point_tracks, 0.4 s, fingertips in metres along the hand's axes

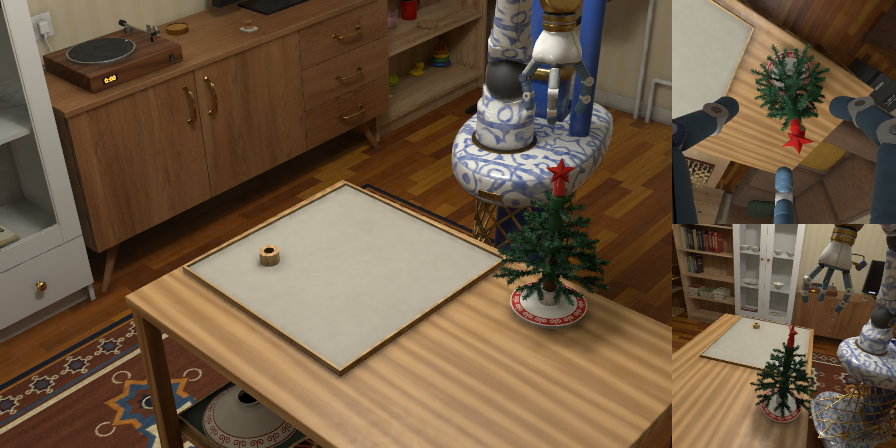R 406 -215 1677, 3 91 40, 70 27 -67, 88, tips 0 -52 146, 45 26 147, -45 26 146. Base. Camera 1123, -5 -85 -53
0: (556.7, 43.8, 1.629)
1: (528.3, 102.6, 1.713)
2: (577.9, 113.1, 1.641)
3 thumb: (0.000, -0.052, 0.146)
4 index: (0.045, 0.026, 0.147)
5 middle: (-0.045, 0.026, 0.146)
base: (0.000, 0.000, 0.000)

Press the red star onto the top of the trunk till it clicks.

done
